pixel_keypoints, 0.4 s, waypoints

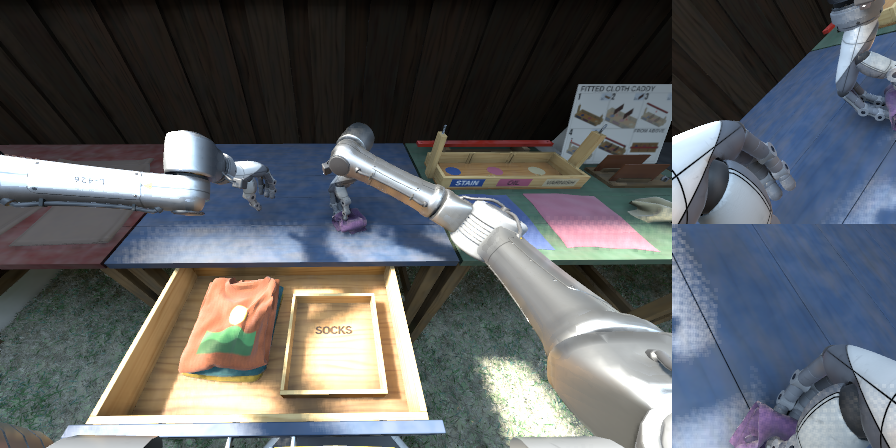R 23 -25 697, 17 93 32, -43 -22 88, 14, tips 17 37 132, 24 67 134, 6 69 135, -11 66 132. L -200 -67 622, 4 63 77, -36 73 -58, 35, tips 14 -25 135, 25 -76 136, 6 -76 135, -12 -77 132. Base. Head 0 45. Camera 1303, 0 -70 -71

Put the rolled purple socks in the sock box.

R501429491508488506505486487t500506499i500495500m500496500r500497500 L413408500421475496434452504t500500500 B500500500 E499500
